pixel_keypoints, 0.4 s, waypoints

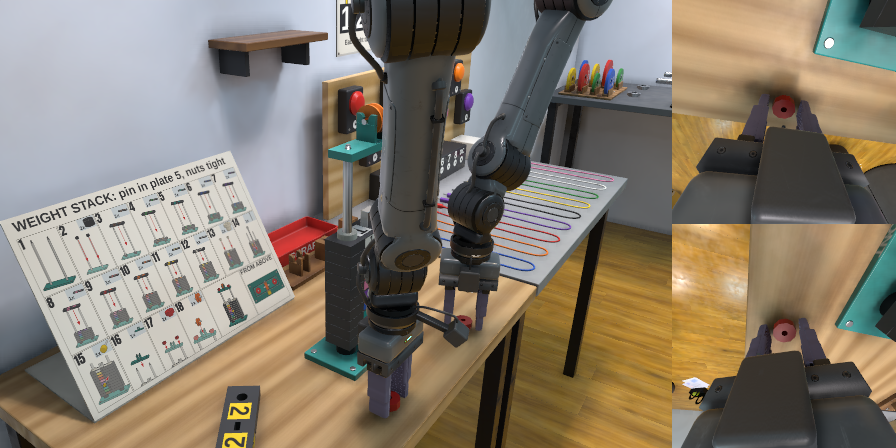R 221 164 1019, -1 92 40, -98 -9 19, 42. L 75 244 835, 0 92 40, 59 -32 74, 42. Base. Camera 577, 0 -92 -40

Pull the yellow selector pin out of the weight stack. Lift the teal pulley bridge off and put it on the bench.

R633506480646606480609599481 L558607483565698489541733489
